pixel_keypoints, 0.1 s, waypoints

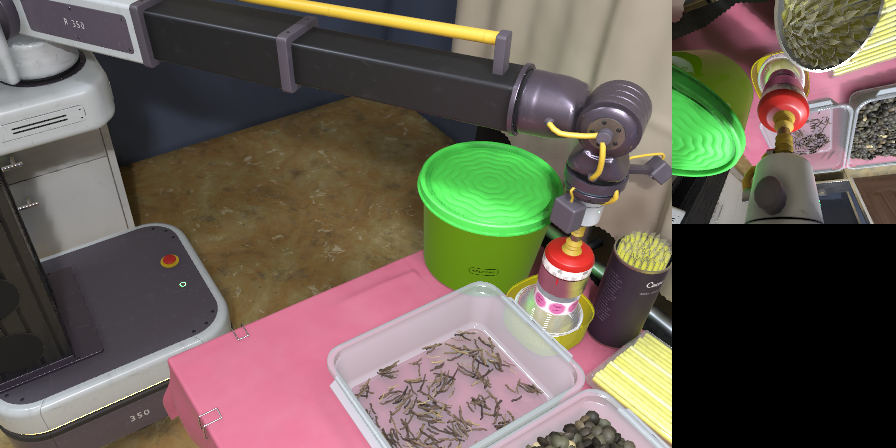R 301 32 835, 0 75 66, 50 57 -65, 0. Camera 730, 0 -75 -66

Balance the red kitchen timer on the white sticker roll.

R755432506726536506737550506
